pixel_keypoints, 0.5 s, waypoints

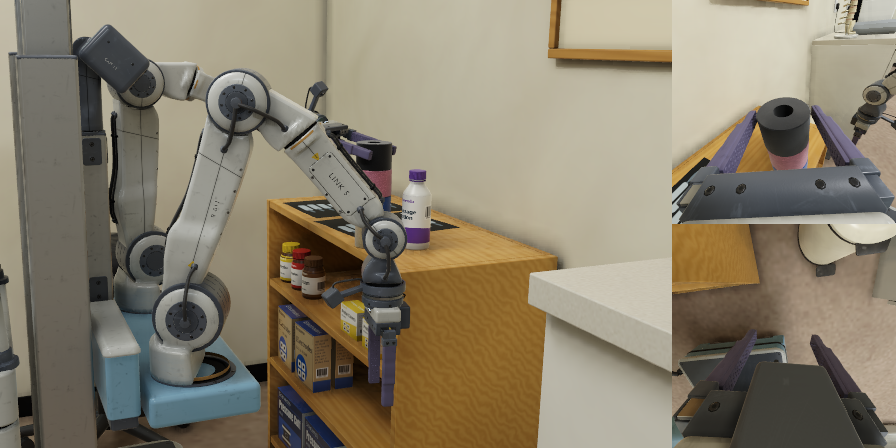R 70 255 1315, -1 98 21, 18 21 -96, 80. L 79 -137 1576, 81 34 -47, -55 17 -82, 80. Camera 580, 1 -98 -21

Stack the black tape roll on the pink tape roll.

R545632500 L490322493528350492555345493
